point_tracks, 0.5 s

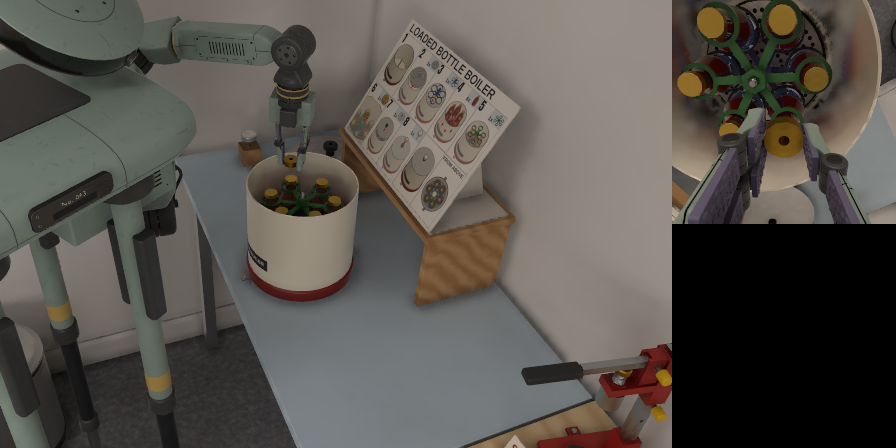R -94 -141 1445, -6 77 63, -99 -15 8, 29. Base. Camera 1810, 6 -78 -63
0: (291.4, 105.7, 1.370)
1: (301.6, 157.7, 1.443)
2: (278.7, 154.4, 1.447)
base: (0.000, 0.000, 0.000)

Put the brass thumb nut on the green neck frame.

0: (304.0, 130.2, 1.363)
1: (312.2, 180.1, 1.439)
2: (292.3, 179.2, 1.437)
